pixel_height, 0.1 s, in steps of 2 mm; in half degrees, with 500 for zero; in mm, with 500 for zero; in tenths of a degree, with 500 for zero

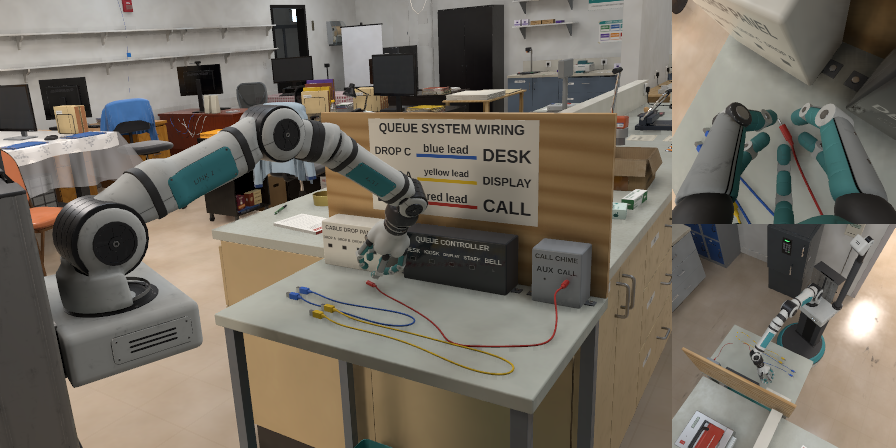R 62 550 1519, -32 80 51, 43 60 -68, 38, tips 0 -27 147, 26 -8 146, 16 22 147, -16 22 147, -25 -8 147. Base. Camera 1467, -2 28 96, 100 7 0

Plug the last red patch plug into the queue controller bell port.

R374267455500500500501t500499500i499500500m500500500r500500500l500500500 B500500500
